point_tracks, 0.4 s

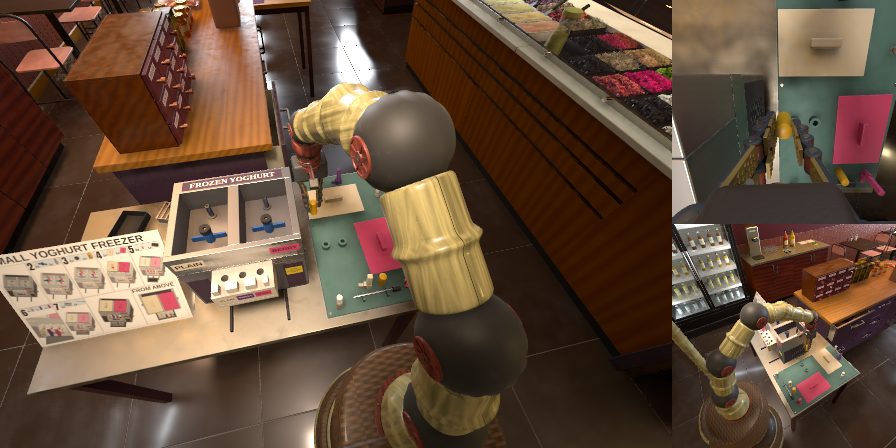R -73 -68 906, -1 58 81, 97 -20 15, 21. Base. Camera 887, 0 -58 -81
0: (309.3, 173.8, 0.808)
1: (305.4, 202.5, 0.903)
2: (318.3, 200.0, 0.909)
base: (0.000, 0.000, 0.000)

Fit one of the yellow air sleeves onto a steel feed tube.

0: (301.3, 144.0, 0.724)
1: (301.8, 178.8, 0.820)
2: (308.6, 177.1, 0.824)
